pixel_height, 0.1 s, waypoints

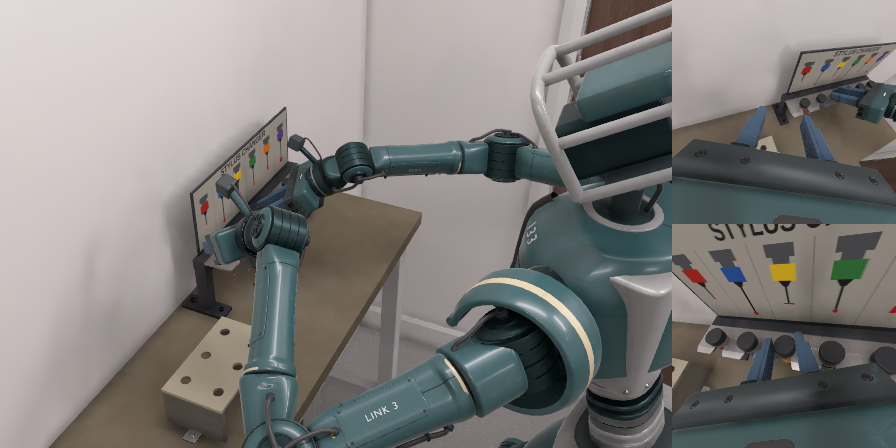R -136 832 1199, -83 55 7, 7 -1 100, 29. L -170 720 954, -47 57 67, 82 0 58, 48. Base. Camera 982, 0 59 81, 100 -1 0

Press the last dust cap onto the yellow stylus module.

R262215135499499497471 L224239261500500500501 B500500500
